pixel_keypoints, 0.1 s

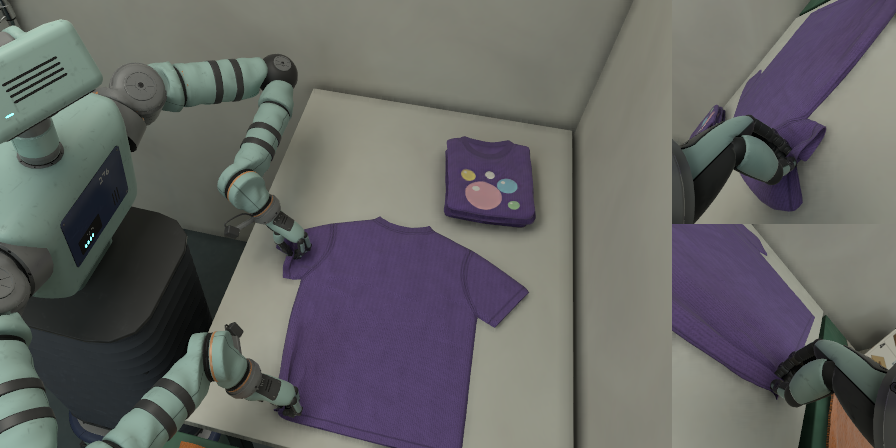R -96 325 1023, 0 62 79, 97 20 -16, 0, tips 15 36 102, 19 48 104, 4 49 104. L -94 63 1229, 0 62 79, -97 -20 16, 0, tips 13 -36 101, 17 -48 104, 3 -47 103. Base. Camera 1018, 0 -62 -79

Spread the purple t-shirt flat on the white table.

R441731501441768501452772501t501519491i498485493m500493497 L453492501452542501461545501t502482492i499514494m500505498 B500500500
